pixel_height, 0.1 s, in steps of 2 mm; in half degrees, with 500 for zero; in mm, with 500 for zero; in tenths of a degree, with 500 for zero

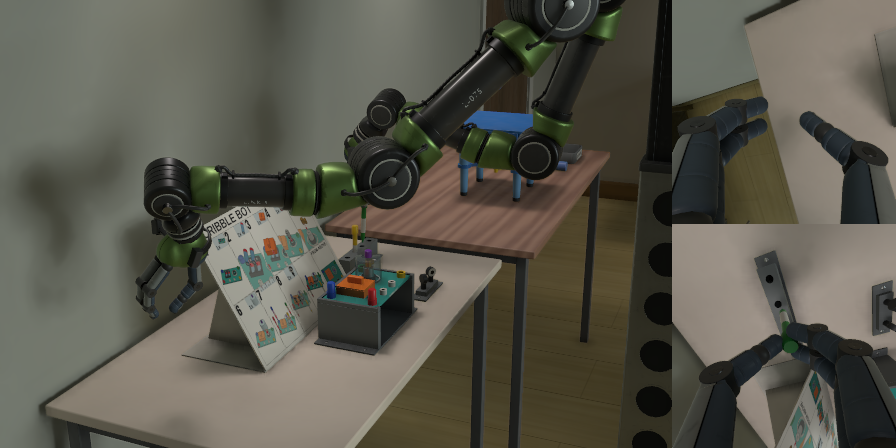R 47 644 2074, 0 100 1, 79 0 -61, 3, tips 0 -8 145, 12 11 146, -12 13 146. L -307 626 1432, -38 92 6, 69 24 68, 30, tips 0 24 145, 12 -23 147, -12 -23 146. Base. Camera 1579, -1 32 95, 100 2 0

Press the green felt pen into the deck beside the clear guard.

R370195479498487499497t500514493i500489496m500486494 L163305476500500500499t500500500i500500500m500501500 B500500500
